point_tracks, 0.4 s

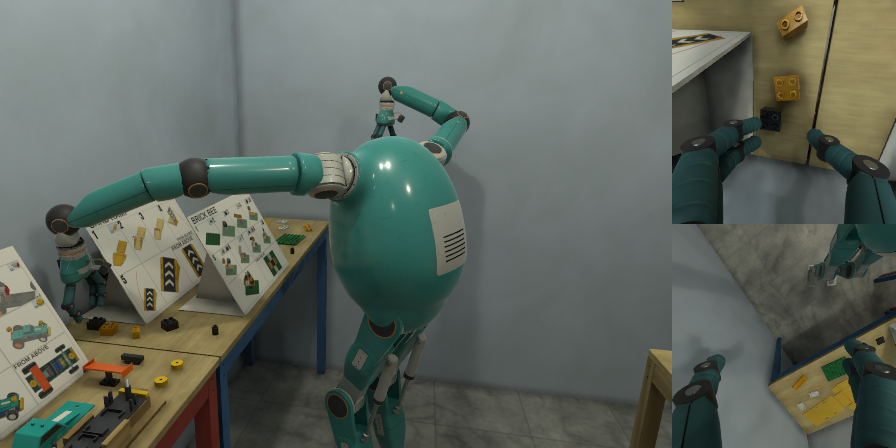R 192 -299 1875, -2 97 25, -64 18 -75, 126, tips 0 -75 146, 12 74 147, -12 74 147. L -604 205 1156, 0 91 41, -16 41 -90, 50, tips 0 34 145, 12 -33 146, -12 -33 146. Base. Camera 568, 2 -97 -26
0: (385.1, 116.1, 1.846)
1: (393.8, 146.2, 1.930)
2: (372.9, 148.3, 1.821)
3: (0.000, -0.075, 0.146)
4: (0.012, 0.074, 0.147)
5: (-0.012, 0.074, 0.147)
10: (75.0, 264.0, 1.106)
11: (77.2, 315.7, 1.124)
12: (95.1, 299.4, 1.187)
13: (0.000, 0.034, 0.145)
14: (0.012, -0.033, 0.146)
15: (-0.012, -0.033, 0.146)
base: (0.000, 0.000, 0.000)

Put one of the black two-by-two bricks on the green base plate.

10: (81.0, 269.9, 1.132)
11: (82.4, 320.5, 1.148)
12: (100.4, 304.6, 1.211)
13: (0.000, 0.034, 0.146)
14: (0.012, -0.033, 0.147)
15: (-0.012, -0.033, 0.147)
